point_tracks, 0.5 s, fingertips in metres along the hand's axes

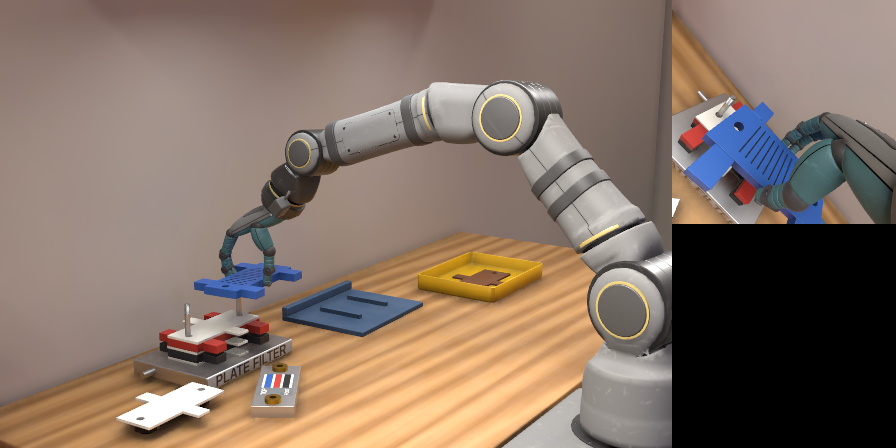R -127 77 1514, 1 98 22, -87 -10 48, 50, tips 12 10 104, 17 72 105, 3 72 105. Base. Camera 1337, 0 -98 -22
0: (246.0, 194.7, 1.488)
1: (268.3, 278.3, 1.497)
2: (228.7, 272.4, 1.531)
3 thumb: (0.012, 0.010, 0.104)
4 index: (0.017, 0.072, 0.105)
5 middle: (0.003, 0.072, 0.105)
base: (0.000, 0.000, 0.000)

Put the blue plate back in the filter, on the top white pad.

0: (210.4, 200.3, 1.480)
1: (227.1, 284.1, 1.492)
2: (198.0, 278.4, 1.521)
3 thumb: (0.014, 0.044, 0.095)
4 index: (0.017, 0.048, 0.101)
5 middle: (0.003, 0.058, 0.102)
